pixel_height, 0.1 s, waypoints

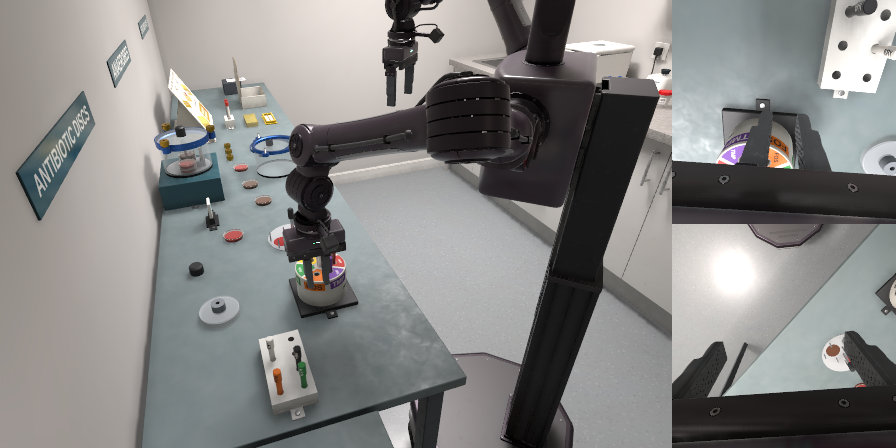R 151 301 1100, 0 100 0, -47 0 -88, 110. L -59 546 671, 1 100 1, -96 1 -29, 21. Base. Camera 695, -2 53 85, 100 4 0

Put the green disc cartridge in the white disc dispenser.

R399094394500500500500 L306319138498500501500 B500500500
